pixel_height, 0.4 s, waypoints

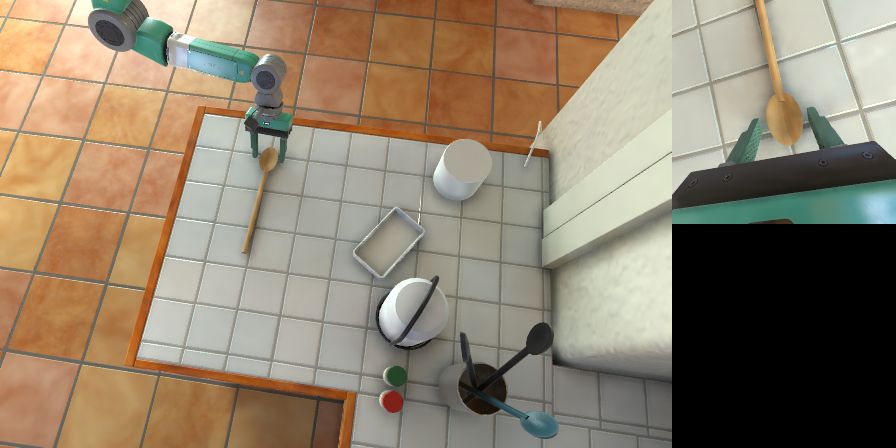R -173 1062 563, -10 87 -49, -98 0 20, 63. Base. Camera 1086, 1 94 33, 100 -1 0

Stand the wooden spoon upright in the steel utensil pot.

R268156017500500500500 B500500500
